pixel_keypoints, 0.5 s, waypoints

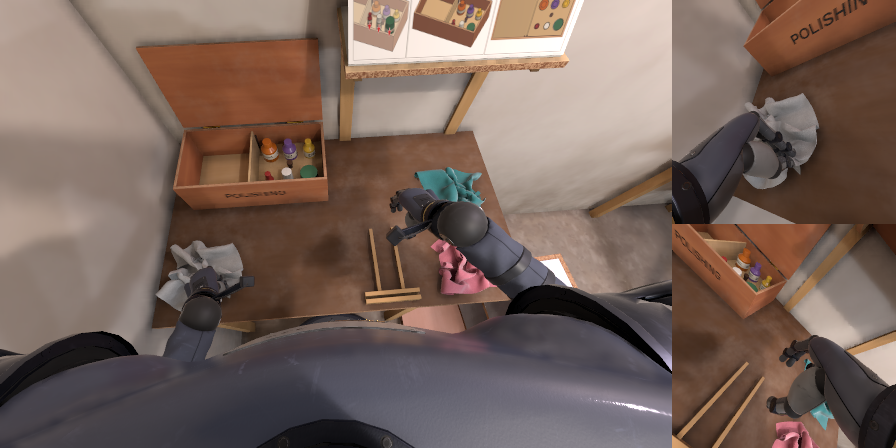R 159 -7 658, 0 41 91, -27 -88 40, 57, tips 15 11 125, 23 83 126, 7 83 125, -10 40 66, -21 39 60. L -306 170 743, 0 41 91, 58 75 -33, 0, tips 13 -36 125, 23 -45 124, 6 -48 125, -10 -41 57, -21 -41 51. Base. Head -6 66. Camera 781, 0 -41 -91

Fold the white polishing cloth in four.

R578456500571514503560475498t500500500m500501500r500500500l500500500 L390565484407587486404578486t509450470i492519489m497522484r500498499l500499499
